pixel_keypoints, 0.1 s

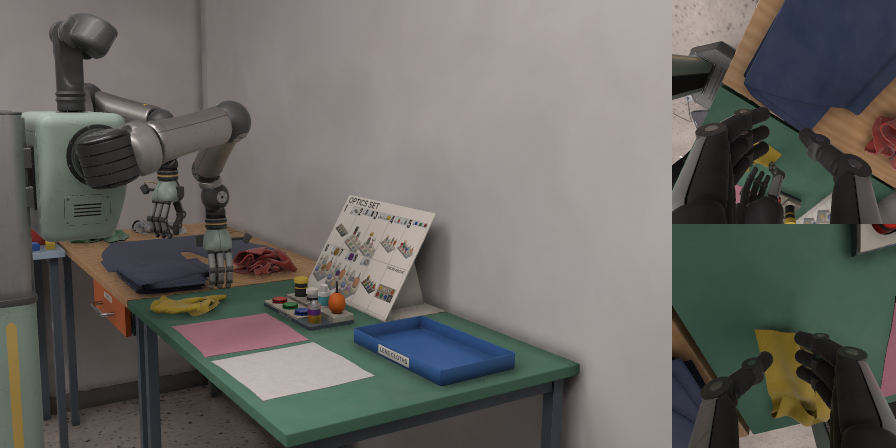R -323 158 2111, 2 99 10, 35 9 -93, 25, tips 0 -22 145, 23 21 147, 0 20 146, -23 21 147. L -478 19 2217, 0 99 17, 50 -14 85, 34, tips 0 27 145, 23 -25 147, 0 -25 146, -23 -25 147. Base. Camera 566, 0 -99 -17

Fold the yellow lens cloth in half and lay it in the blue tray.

R380528505379590506384595503t500500500i500500500m500500500r500501500 L333447500341506502327511498t500500500i500500500m500499500r500500500
